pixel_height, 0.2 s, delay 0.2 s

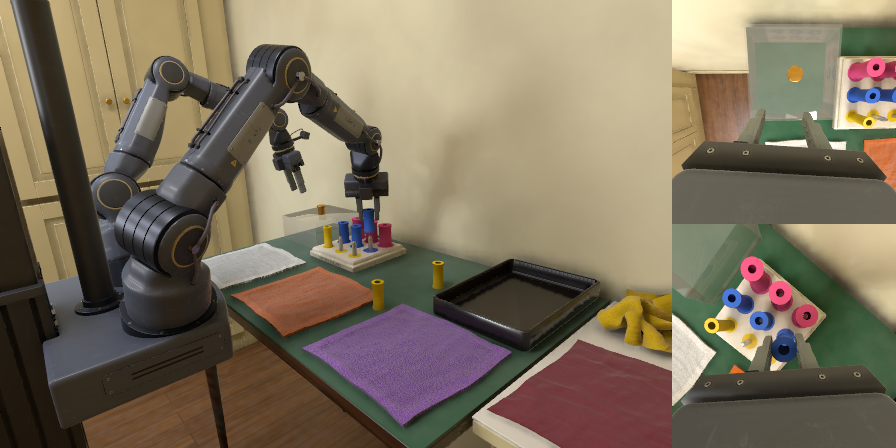R 71 283 1089, 5 94 34, 99 0 -14, 32. L -138 235 1312, 22 97 14, 54 0 -84, 53. Base. Camera 412, -2 27 96, 100 7 0

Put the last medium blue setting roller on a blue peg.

R368217123500500500498 L297187178 B500500500
